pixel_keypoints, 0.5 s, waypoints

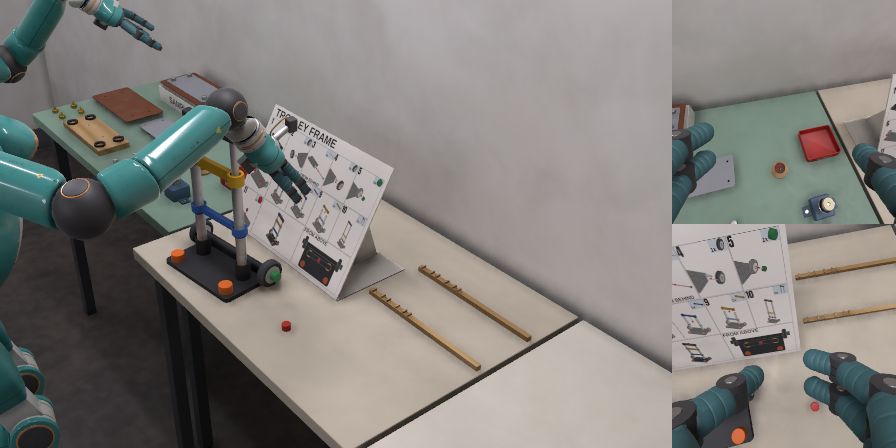R -82 -70 1609, 44 53 73, 54 49 -68, 29, tips 0 -24 145, 12 23 147, -12 23 146. L -447 -451 2065, 73 39 56, 36 48 -80, 105, tips 0 62 146, 12 -60 146, -12 -60 146. Base. Camera 1823, -1 -86 -52

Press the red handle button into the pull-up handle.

R449510553446578537458599533t500499500i500501500m500500500 L272182500320234499311209501t500501500i500501500m500501500
